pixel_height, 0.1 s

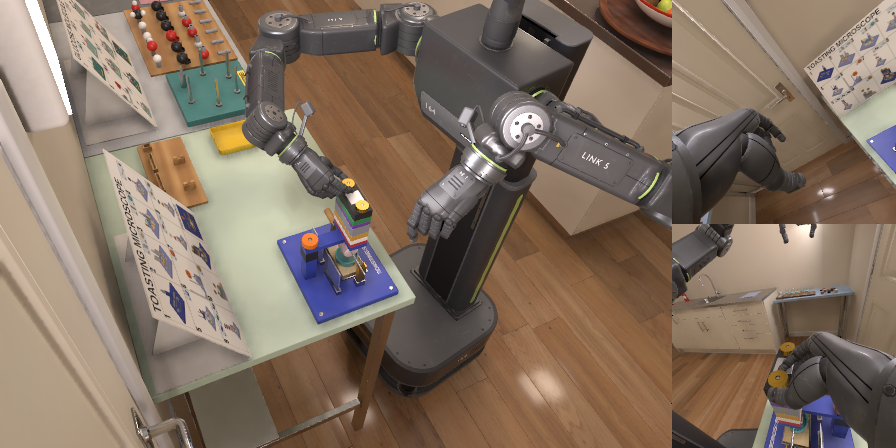R 73 801 785, 73 64 24, 31 0 -95, 13, tips 12 21 104, 13 56 106, 5 37 62, -8 34 55, -18 33 50. L 182 626 529, 0 100 0, 84 0 55, 33, tips 13 -8 105, 12 -70 105, 5 -37 62, -9 -34 56, -18 -32 50. Base. Camera 1046, 5 76 64, 100 -6 0

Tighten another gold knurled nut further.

R345183243500518500487t501512497i501487496m500500499r500500499l500500499 L429227420500500500499t500500500i500500500m500500500r500500500l501500499 B500500500
